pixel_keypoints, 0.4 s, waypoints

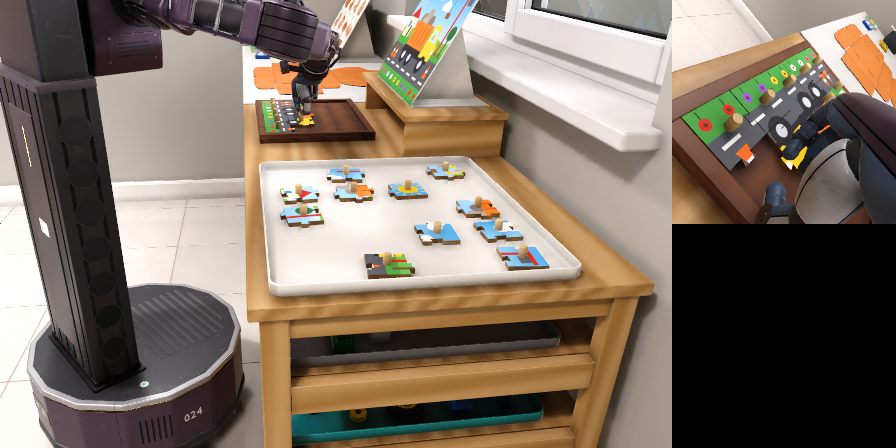R -80 -255 1358, -2 89 46, -35 -43 83, 12, tips 14 22 91, 14 57 92, 5 37 62, -9 34 55, -18 33 49. Base. Camera 1161, 2 -90 -43

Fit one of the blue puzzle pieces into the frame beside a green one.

R463277388466368388463360396t500499500i500500500m500500500r500500500l500500500 B500500500
